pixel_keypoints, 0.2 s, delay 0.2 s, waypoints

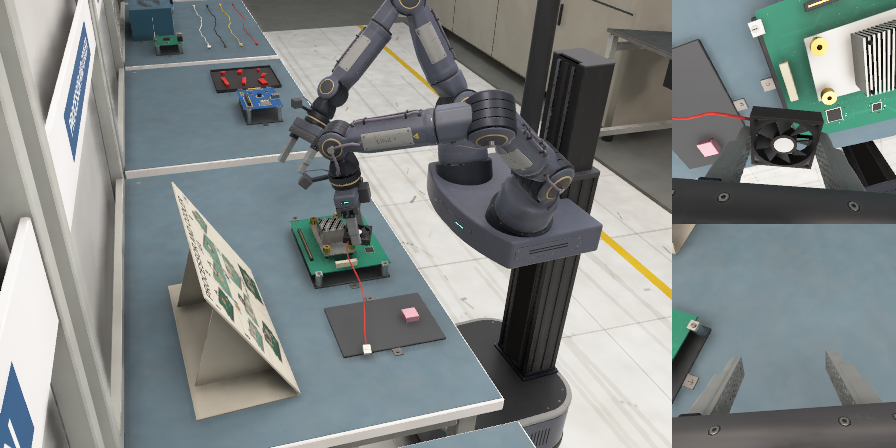R -120 -166 1801, -50 86 5, -63 -41 67, 78. L 48 16 1468, 21 84 49, 12 -52 84, 59. Base. Camera 908, 0 -86 -52

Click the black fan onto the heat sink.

R477351500466418500445399500 L488415543498469541503492549 B500499500
